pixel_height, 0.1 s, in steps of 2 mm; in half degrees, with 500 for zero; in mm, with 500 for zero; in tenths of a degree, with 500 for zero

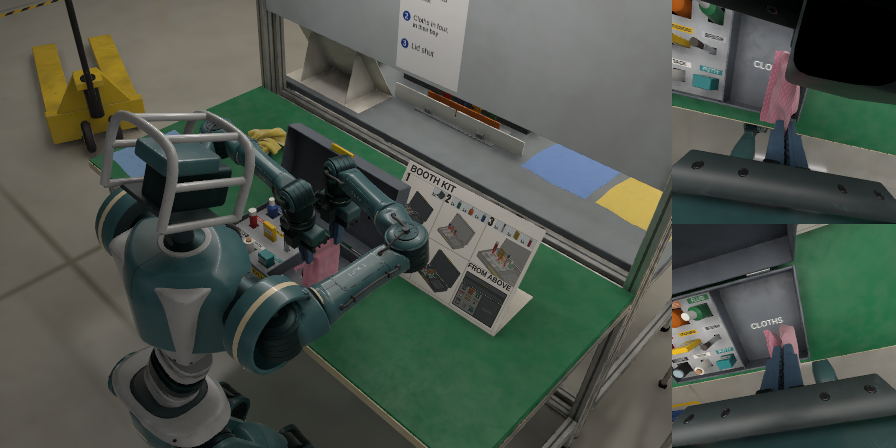R 11 1097 1230, -4 100 -3, 70 1 -72, 3. L -58 1099 1162, 9 99 10, 71 1 -70, 3. Base. Camera 2094, 1 65 76, 100 -1 0

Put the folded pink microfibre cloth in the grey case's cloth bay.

R335237498500500500501 L307256498500500500501 B502529501
